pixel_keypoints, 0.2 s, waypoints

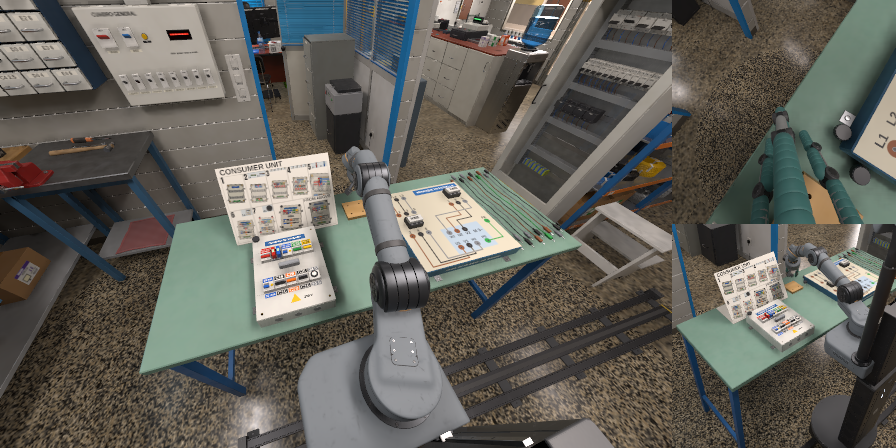R 141 -177 1120, 25 19 95, 96 -16 -22, 50. Base. Camera 737, 0 -68 -73

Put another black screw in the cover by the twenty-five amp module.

R524430500524446497532443503 B500500500
